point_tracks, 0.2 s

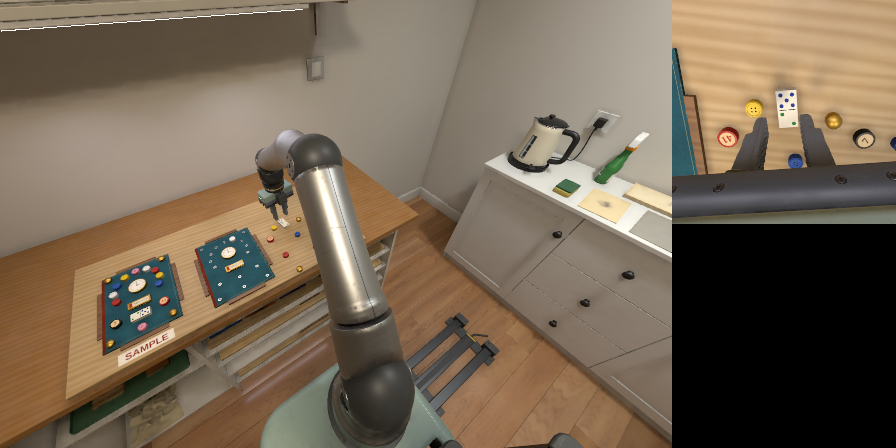R -205 -36 911, 0 70 71, 73 -49 48, 31. Base. Camera 700, 0 -70 -72
0: (273.6, 186.9, 0.825)
1: (273.6, 216.4, 0.898)
2: (285.2, 209.9, 0.923)
base: (0.000, 0.000, 0.000)

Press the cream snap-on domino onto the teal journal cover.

0: (275.1, 188.4, 0.834)
1: (275.0, 217.4, 0.908)
2: (286.5, 210.9, 0.932)
